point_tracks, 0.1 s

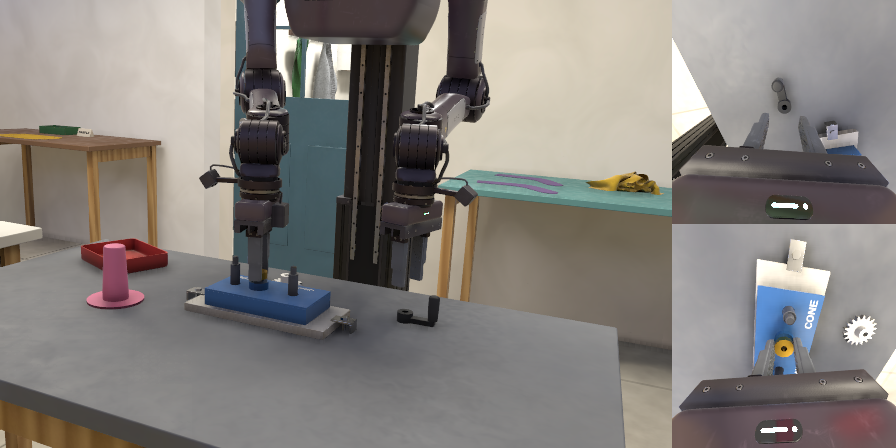R -126 76 997, -4 98 21, 17 -20 97, 26. L 116 83 990, -5 98 21, -63 13 -76, 42. Base. Camera 362, 5 -98 -21
0: (258.8, 196.8, 0.972)
1: (253.4, 273.3, 0.975)
2: (261.6, 265.7, 1.019)
10: (412.7, 201.7, 0.964)
11: (396.0, 278.5, 0.966)
12: (417.0, 270.8, 1.014)
base: (0.000, 0.000, 0.000)

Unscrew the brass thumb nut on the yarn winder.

0: (258.6, 196.6, 0.972)
1: (257.9, 271.0, 0.988)
2: (256.8, 267.5, 1.007)
10: (412.5, 201.6, 0.964)
11: (395.9, 278.4, 0.966)
12: (416.9, 270.8, 1.014)
